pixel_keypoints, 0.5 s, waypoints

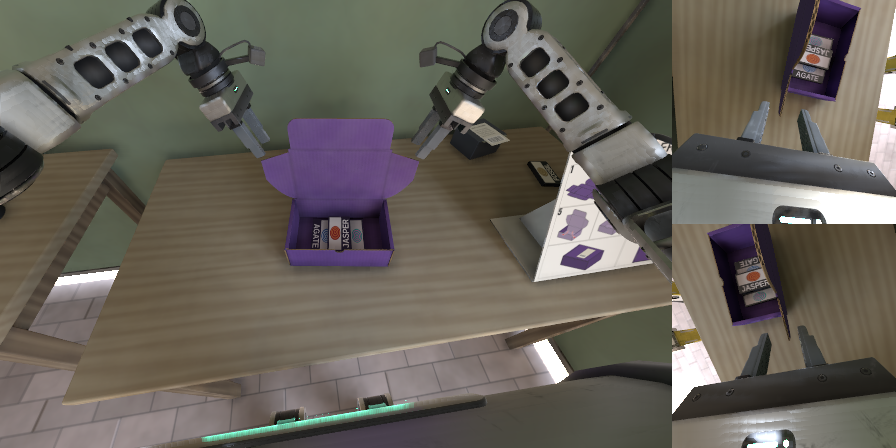R 176 -163 509, -38 57 73, 1 -79 61, 38. L -157 -167 512, 37 58 73, -1 79 -62, 41. Base. Head -8 53. Camera 1325, 0 -61 -79

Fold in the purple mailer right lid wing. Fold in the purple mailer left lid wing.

R609332574573418561569393558 L399332568434417560437392556 B500500500
